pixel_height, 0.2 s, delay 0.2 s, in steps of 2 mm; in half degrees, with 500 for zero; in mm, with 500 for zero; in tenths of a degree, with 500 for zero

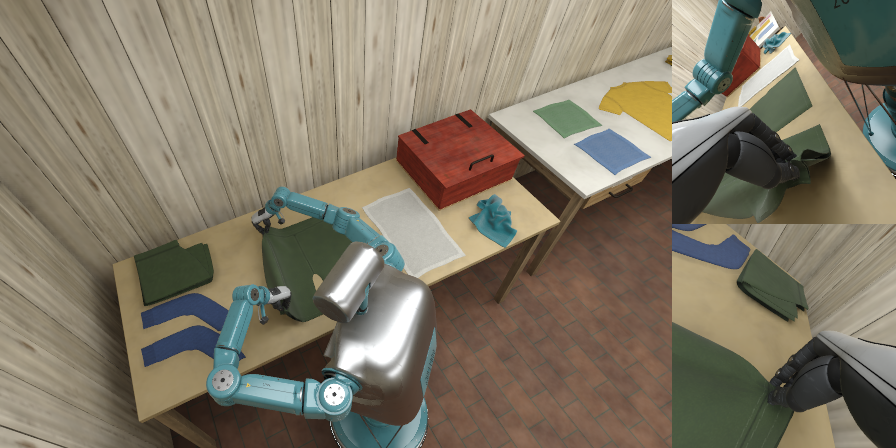R -370 1416 1088, 1 100 -1, -100 1 -1, 1, tips 14 36 126, 22 51 126, 2 52 127. L -241 1354 688, 0 100 0, -75 0 -66, 0, tips 14 -37 125, 21 -52 126, 4 -52 126. Base. Camera 2299, -3 78 62, 100 4 0

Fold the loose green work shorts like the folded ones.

R263230441500500500499t506543477i497475486m503484491 L283306473t506460479i497528485m501514492 B486485500
